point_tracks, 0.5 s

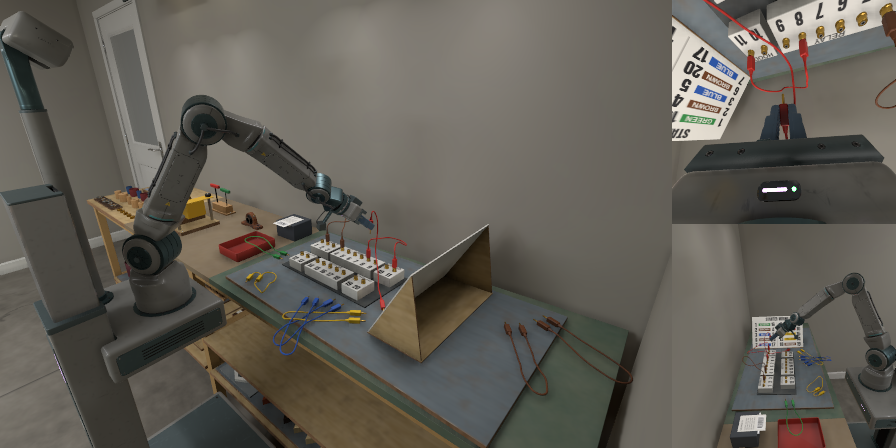R 104 3 1149, 69 47 56, -48 -28 83, 12. Base. Camera 629, -4 -93 -36
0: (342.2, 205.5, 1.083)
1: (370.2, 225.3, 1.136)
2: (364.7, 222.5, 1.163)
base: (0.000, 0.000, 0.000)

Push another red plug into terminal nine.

0: (346.3, 230.5, 1.137)
1: (373.2, 246.4, 1.194)
2: (370.0, 244.3, 1.210)
